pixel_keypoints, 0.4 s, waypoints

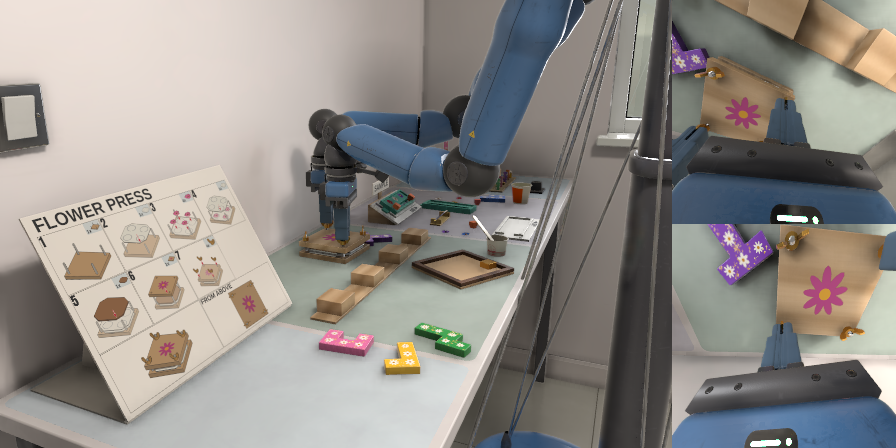R -22 -16 1425, 2 96 27, -24 27 -93, 2. L 14 22 1297, 2 96 27, -24 27 -93, 3. Base. Camera 443, -2 -96 -27

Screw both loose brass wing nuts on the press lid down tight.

R489419501492487505488494496 L504436501503518495508511506
